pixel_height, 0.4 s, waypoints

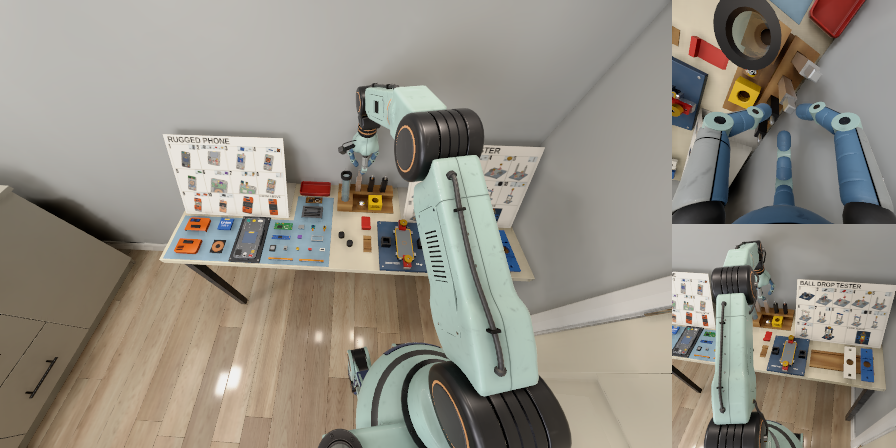R 99 579 637, 1 100 7, 2 -7 100, 34, tips 0 -25 147, 21 12 147, -21 12 147. Base. Camera 744, 0 84 55, 100 0 0

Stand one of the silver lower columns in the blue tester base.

R360164163501503501501t500500500i500500500m500500500 B500500500
